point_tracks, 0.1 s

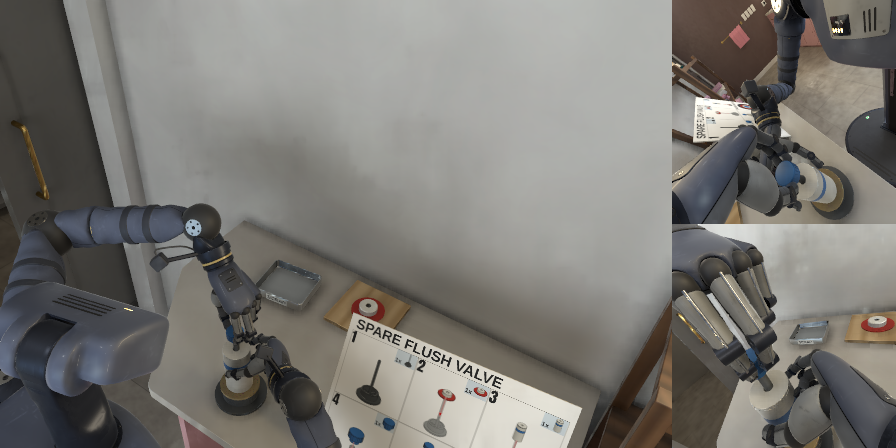R -194 273 1180, -82 21 53, 33 -58 74, 45, tips 15 6 125, 15 88 126, 6 44 74, -10 40 66, -22 39 60. L -199 207 1126, -5 78 63, -67 -49 56, 27, tips 15 -28 124, 23 -69 125, 6 -70 125, -10 -40 65, -21 -39 59. Base. Camera 1078, 4 -78 -63
0: (285.7, 351.3, 1.117)
1: (232.6, 369.2, 1.156)
2: (247.0, 345.1, 1.204)
3: (0.015, 0.006, 0.125)
4: (0.015, 0.088, 0.126)
5: (0.006, 0.044, 0.074)
6: (-0.010, 0.040, 0.066)
7: (-0.022, 0.039, 0.060)
10: (228.1, 285.6, 1.050)
11: (225.7, 322.4, 1.139)
12: (239.4, 336.6, 1.113)
13: (0.015, -0.028, 0.124)
14: (0.023, -0.069, 0.125)
15: (0.006, -0.070, 0.125)
16: (-0.010, -0.040, 0.065)
17: (-0.021, -0.039, 0.059)
base: (0.000, 0.000, 0.000)

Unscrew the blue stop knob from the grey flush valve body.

0: (285.7, 351.3, 1.117)
1: (233.6, 367.7, 1.159)
2: (246.2, 346.6, 1.201)
3: (0.015, 0.015, 0.125)
4: (0.015, 0.079, 0.126)
5: (0.007, 0.044, 0.074)
6: (-0.010, 0.040, 0.067)
7: (-0.021, 0.039, 0.060)
10: (228.2, 285.4, 1.050)
11: (228.1, 324.7, 1.134)
12: (237.1, 334.0, 1.117)
13: (0.017, -0.053, 0.115)
14: (0.022, -0.057, 0.122)
15: (0.006, -0.055, 0.119)
16: (-0.010, -0.040, 0.062)
17: (-0.021, -0.040, 0.056)
